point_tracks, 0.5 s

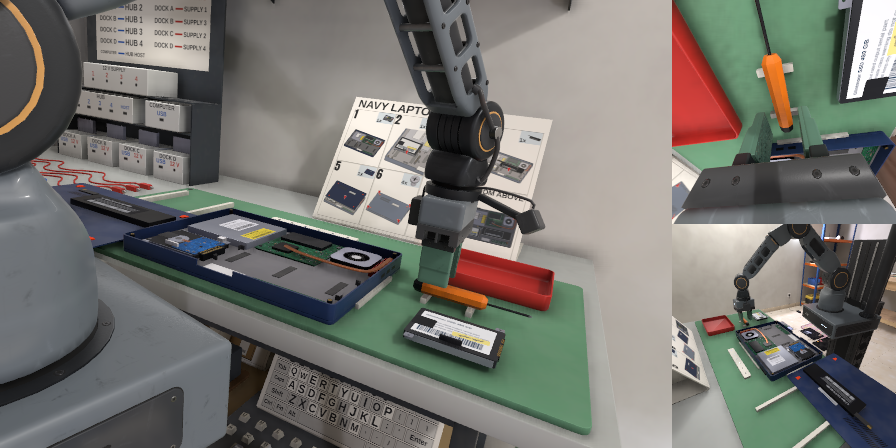R 137 62 601, -11 96 27, -46 19 -87, 34. Base. Camera 257, 12 -96 -27
0: (453.5, 181.6, 0.569)
1: (442.1, 264.0, 0.625)
2: (431.7, 275.5, 0.577)
base: (0.000, 0.000, 0.000)

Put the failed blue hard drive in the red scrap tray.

0: (363.2, 151.7, 0.574)
1: (356.7, 237.5, 0.622)
2: (345.9, 243.3, 0.592)
